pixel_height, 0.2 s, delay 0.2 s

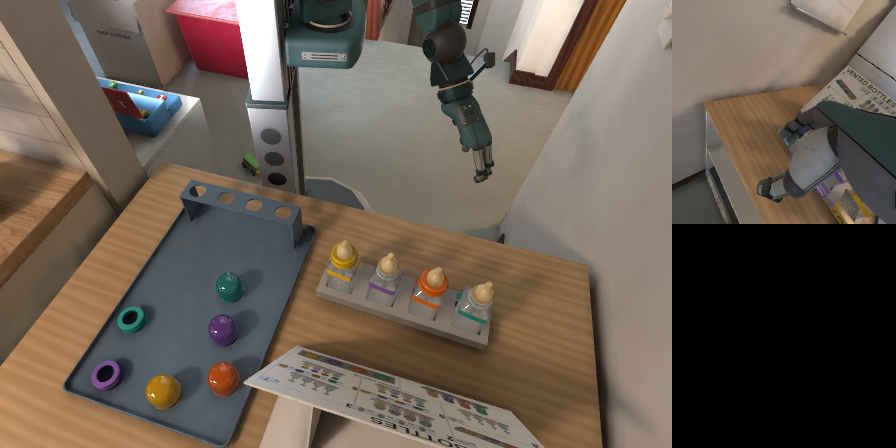R 290 585 604, 25 97 6, 21 0 -98, 66, tips 15 6 124, 21 87 126, 4 88 126. Base. Camera 812, 1 80 60, 100 -2 0

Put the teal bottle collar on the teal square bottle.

R473160226500500500501t500500500i500500500m500500500 B507499404
